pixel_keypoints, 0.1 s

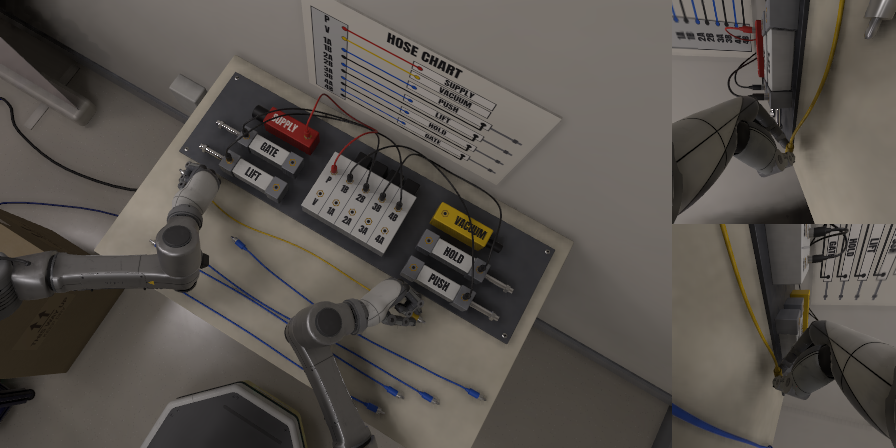R 157 183 1040, 69 49 53, 49 -86 16, 0, tips 16 37 134, 17 61 136, 7 47 74, -11 44 65. L -318 -102 1108, -56 -38 74, -67 73 -13, 1, tips 17 -38 133, 17 -62 135, 7 -49 68, -11 -46 60. Base. Camera 1087, 0 -23 -97

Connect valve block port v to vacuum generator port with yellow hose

R537593488573640489578623489t501508498i501492497m500500497r500501498 L373454487350431489355423488t500495499i500504499m500500501r500500500 B500500500
